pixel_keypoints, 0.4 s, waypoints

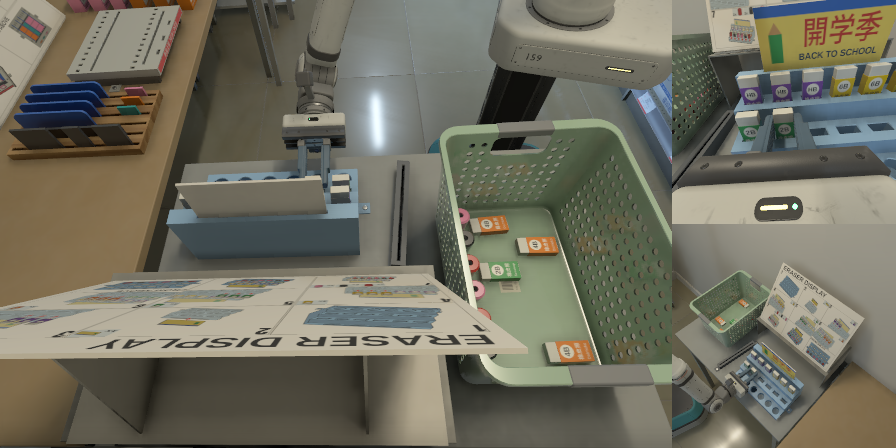R -39 -76 674, 0 95 -31, -100 2 7, 26. Camera 1427, -7 -50 -86

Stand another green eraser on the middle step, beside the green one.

R478344500493433500461434501
